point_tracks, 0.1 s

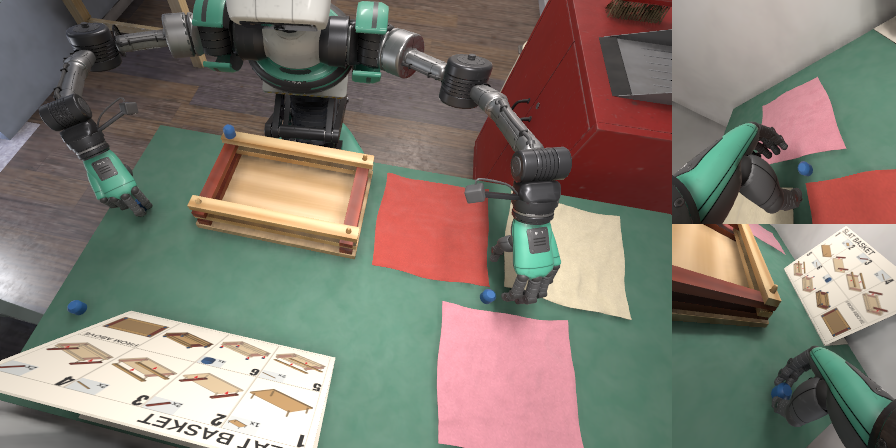R -442 -50 800, -1 47 88, 56 73 -39, 15, tips 15 31 124, 23 58 125, 5 63 125, -10 42 57, -22 41 52. L 309 96 651, -1 48 88, -16 -87 47, 60, tips 15 -9 124, 21 -84 126, 4 -84 125, -13 -85 122, -28 -87 109. Base. Camera 1511, 1 -48 -88
0: (112.3, 169.2, 0.695)
1: (138.5, 195.8, 0.807)
2: (143.8, 206.7, 0.794)
3: (0.015, 0.031, 0.124)
4: (0.023, 0.058, 0.125)
5: (0.005, 0.063, 0.125)
6: (-0.010, 0.042, 0.057)
7: (-0.022, 0.041, 0.052)
10: (534.0, 248.0, 0.546)
11: (493.5, 255.3, 0.670)
12: (509.9, 295.5, 0.633)
13: (0.015, -0.009, 0.124)
14: (0.021, -0.084, 0.126)
15: (0.004, -0.084, 0.125)
16: (-0.013, -0.085, 0.122)
17: (-0.028, -0.087, 0.109)
base: (0.000, 0.000, 0.000)

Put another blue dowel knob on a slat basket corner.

0: (108.9, 162.7, 0.678)
1: (137.2, 193.0, 0.788)
2: (140.3, 199.5, 0.780)
3: (0.018, 0.057, 0.113)
4: (0.021, 0.044, 0.120)
5: (0.006, 0.050, 0.119)
6: (-0.011, 0.042, 0.056)
7: (-0.021, 0.042, 0.051)
10: (534.1, 247.9, 0.546)
11: (493.5, 255.2, 0.670)
12: (509.9, 295.5, 0.633)
14: (0.021, -0.083, 0.126)
